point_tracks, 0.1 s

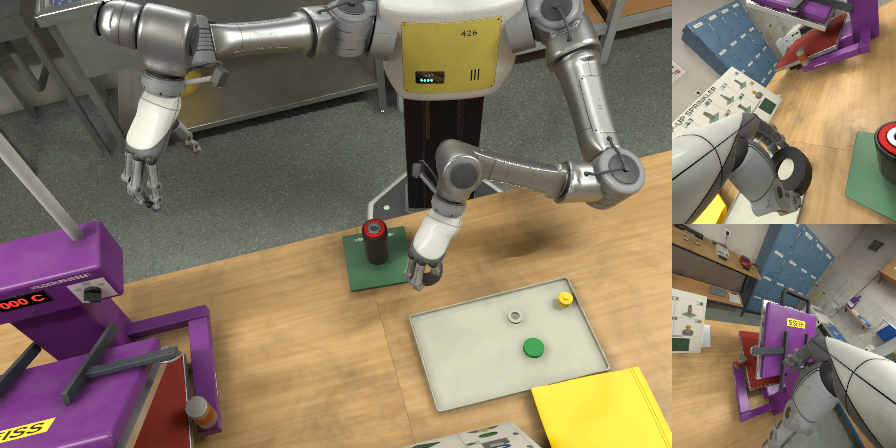R -264 -80 1073, 12 54 83, -54 74 -41, 104, tips 9 -10 133, 25 112 135, 7 113 135, -11 113 131. L 182 86 1321, 12 55 83, 52 -75 42, 59, tips 12 -13 134, 26 -88 135, 7 -89 135, -11 -46 60. Camera 1321, -12 -54 -83
0: (149.3, 125.9, 0.973)
1: (198.3, 148.5, 1.098)
2: (150.7, 201.6, 1.048)
3: (0.009, -0.010, 0.133)
4: (0.025, 0.112, 0.135)
5: (0.007, 0.113, 0.135)
6: (-0.011, 0.113, 0.131)
10: (424.1, 233.7, 1.221)
11: (433.2, 250.3, 1.337)
12: (415.3, 280.5, 1.304)
13: (0.012, -0.013, 0.134)
14: (0.026, -0.088, 0.135)
15: (0.007, -0.089, 0.135)
16: (-0.011, -0.046, 0.060)

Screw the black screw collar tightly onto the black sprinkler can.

0: (149.2, 125.9, 0.973)
1: (198.2, 148.5, 1.098)
2: (150.6, 201.6, 1.048)
10: (403.8, 213.6, 1.231)
11: (412.3, 234.0, 1.344)
12: (398.7, 258.7, 1.316)
13: (0.014, -0.043, 0.128)
14: (0.025, -0.072, 0.133)
15: (0.007, -0.073, 0.132)
